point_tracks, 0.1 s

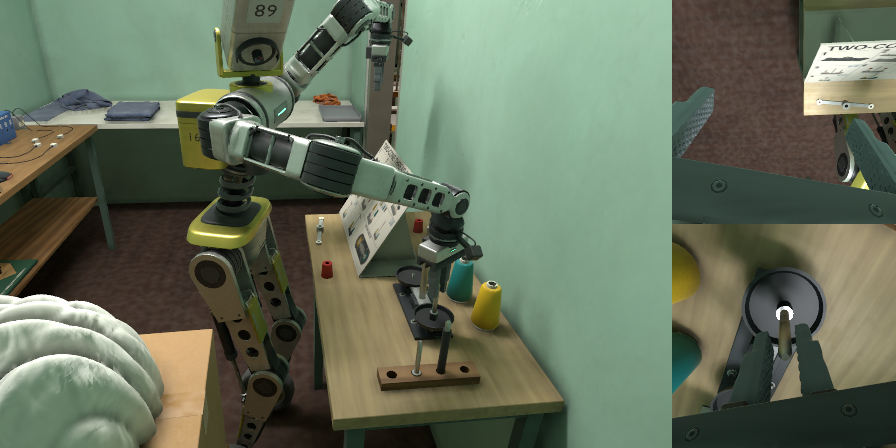R 221 141 1012, -2 90 44, -74 28 -61, 20. L 138 -457 1508, -2 90 44, -15 43 -89, 110. Base. Camera 689, 2 -90 -44
0: (443.4, 239.0, 0.959)
1: (441.9, 284.2, 1.024)
2: (430.7, 290.8, 1.000)
10: (379.9, 43.2, 1.455)
11: (376.0, 86.0, 1.450)
12: (378.9, 79.4, 1.565)
base: (0.000, 0.000, 0.000)

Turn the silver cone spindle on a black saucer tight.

0: (443.6, 239.2, 0.958)
1: (438.7, 283.2, 1.027)
2: (434.5, 292.4, 0.994)
